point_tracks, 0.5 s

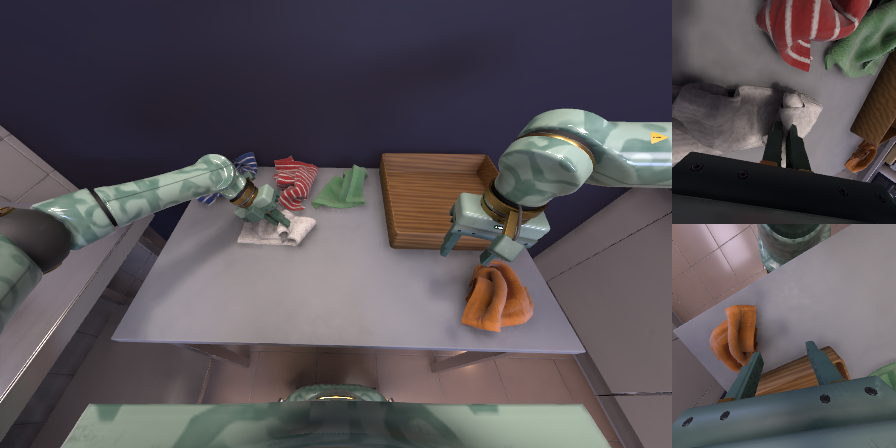R 237 54 411, 0 62 78, -96 -21 17, 60. L -147 -1 633, 55 52 65, 83 -34 -43, 7. Base. Head 0 52. Camera 1337, 0 -62 -79
0: (502.8, 208.0, 0.317)
1: (487.8, 257.3, 0.404)
2: (441.8, 247.3, 0.417)
10: (248.9, 197.3, 0.555)
11: (286.4, 221.0, 0.627)
12: (279.4, 224.3, 0.639)
base: (0.000, 0.000, 0.000)
head: (0.000, 0.908)

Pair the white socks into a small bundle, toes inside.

0: (502.6, 208.0, 0.317)
1: (487.7, 257.3, 0.404)
2: (441.7, 247.3, 0.417)
10: (239.4, 201.5, 0.568)
11: (280.8, 221.6, 0.630)
12: (275.6, 225.1, 0.643)
head: (0.002, 0.907)
